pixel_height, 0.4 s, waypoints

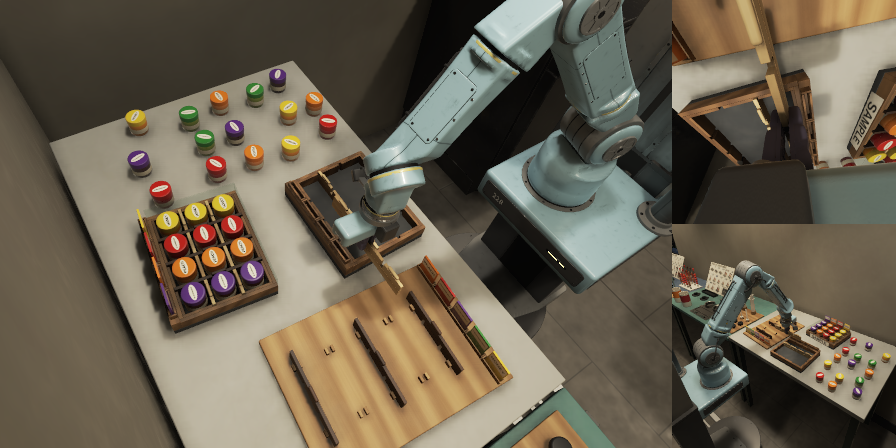R 126 761 459, -8 100 -6, -85 -10 -52, 5. Base. Camera 861, 8 84 54, 100 -9 0

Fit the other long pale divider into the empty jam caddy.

R371187084497498504495
